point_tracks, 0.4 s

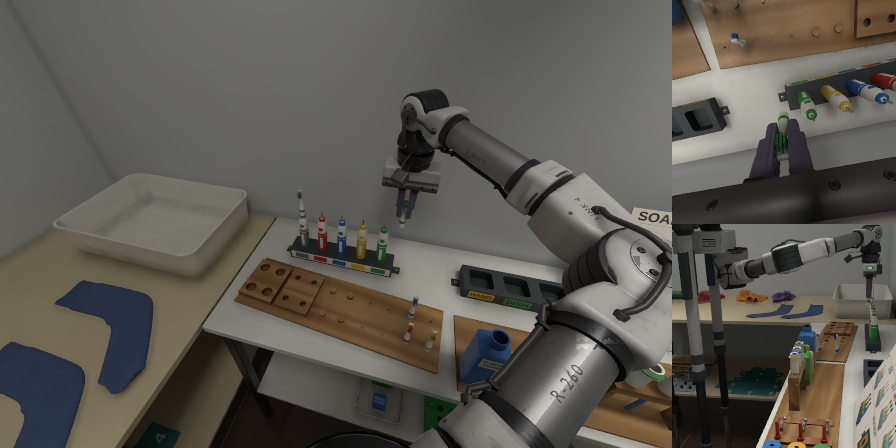R 155 -28 638, 0 76 65, -96 -18 21, 10. Base. Camera 1426, 0 -76 -65
0: (412.4, 163.1, 0.561)
1: (409.9, 211.7, 0.635)
2: (396.6, 209.5, 0.642)
base: (0.000, 0.000, 0.000)

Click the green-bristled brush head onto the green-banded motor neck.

0: (393.9, 161.1, 0.596)
1: (391.5, 206.7, 0.673)
2: (383.0, 205.4, 0.677)
